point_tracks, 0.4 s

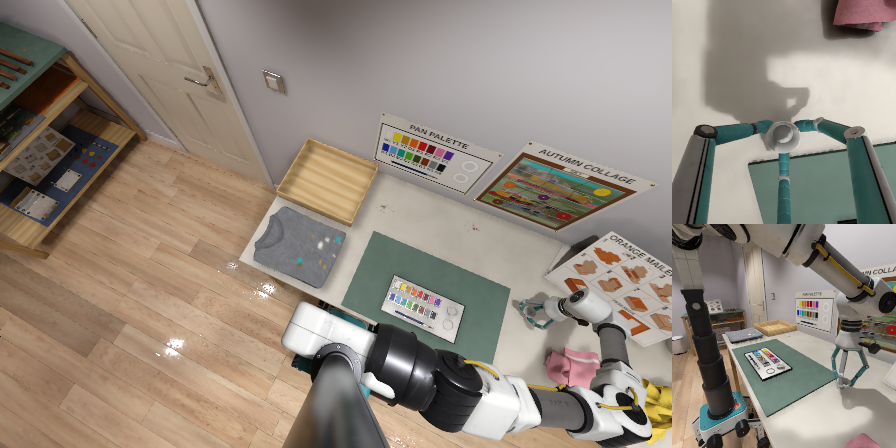R 760 348 1136, 1 36 93, -90 41 -15, 31, tips 0 -23 199, 18 10 199, -19 11 199. Base. Camera 2038, -1 -36 -93
0: (548.4, 308.7, 1.024)
1: (533.0, 308.4, 1.139)
2: (522.6, 314.3, 1.132)
3: (0.000, -0.023, 0.199)
4: (0.018, 0.010, 0.199)
5: (-0.019, 0.011, 0.199)
base: (0.000, 0.000, 0.000)

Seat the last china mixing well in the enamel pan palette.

0: (518.2, 313.7, 0.995)
1: (503.7, 313.8, 1.110)
2: (496.0, 318.1, 1.104)
3: (0.000, -0.018, 0.198)
4: (0.014, 0.007, 0.197)
5: (-0.014, 0.007, 0.197)
